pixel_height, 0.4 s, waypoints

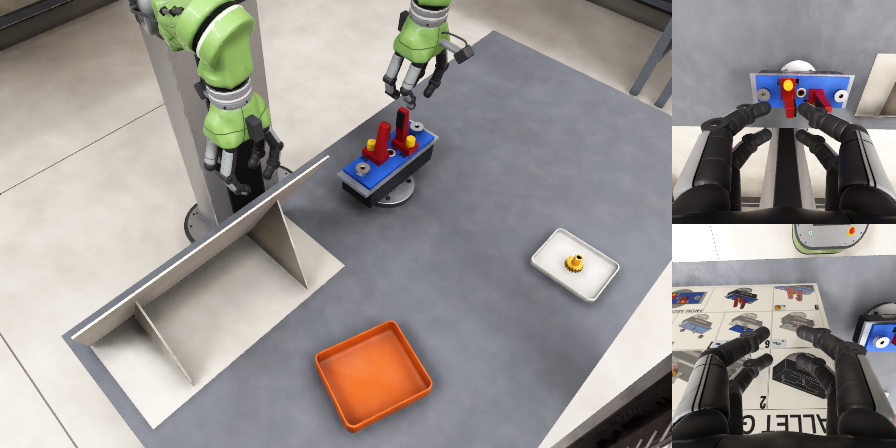R -136 612 564, 3 100 -3, 70 0 71, 29, tips 18 -23 146, 18 22 147, -18 22 147, -18 -22 147. L 140 597 752, -3 100 4, -71 1 -70, 29, tips 18 23 147, 18 -23 147, -18 -23 147, -18 22 147. Base. Camera 828, 0 80 60, 100 -1 0

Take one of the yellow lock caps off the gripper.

R248173217500500500501t500500500i500500500m500500500r500500500 L409092231499500500501t500499500i500500500m500500500r500500500 B500500500
